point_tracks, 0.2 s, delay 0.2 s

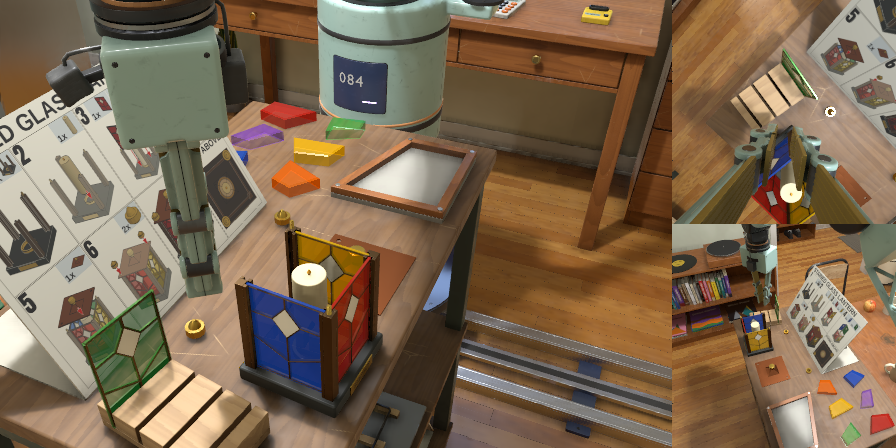R -130 39 648, 2 80 60, -23 -58 78, 20. Camera 1472, -1 -80 -60
0: (180.8, 155.5, 0.577)
1: (201.4, 276.6, 0.633)
2: (198.4, 250.6, 0.664)

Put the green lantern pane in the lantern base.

0: (111.7, 161.9, 0.574)
1: (149.0, 279.5, 0.633)
2: (127.4, 259.9, 0.657)
